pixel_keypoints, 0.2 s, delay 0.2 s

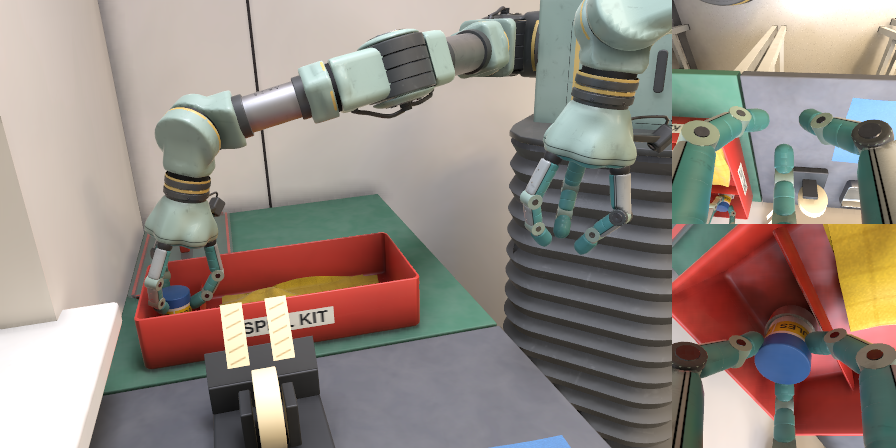R -228 102 816, -19 94 30, 66 35 -67, 39, tips 0 -27 145, 24 15 146, -23 14 146. L 258 11 658, -10 91 40, 67 36 -65, 30, tips 0 23 147, 20 -11 146, -20 -11 146. Base. Camera 435, -7 -93 -36

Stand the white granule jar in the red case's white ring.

R350488498333597492347618505t500522489i474484486m528485484 L754359500748526498703500502t500501500i500499500m499500500 B500500500
